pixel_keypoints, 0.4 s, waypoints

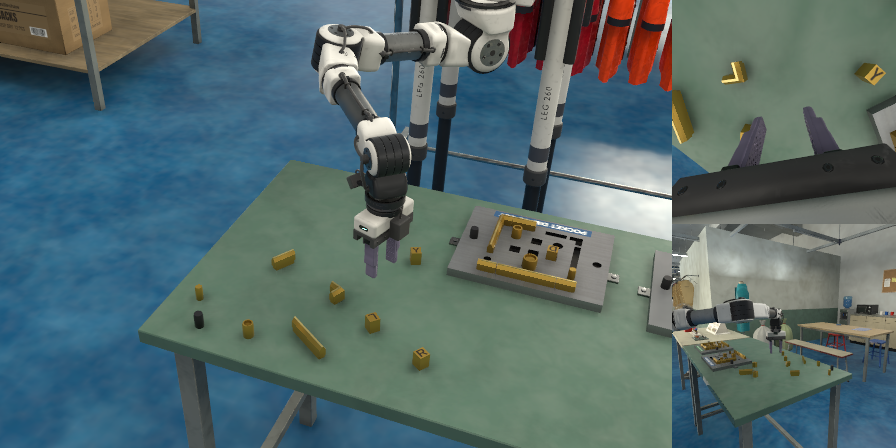R 82 70 1375, -1 81 58, 66 -43 62, 48. Base. Camera 927, 1 -82 -57

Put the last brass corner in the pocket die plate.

R504491503491585504517560502 B500500500
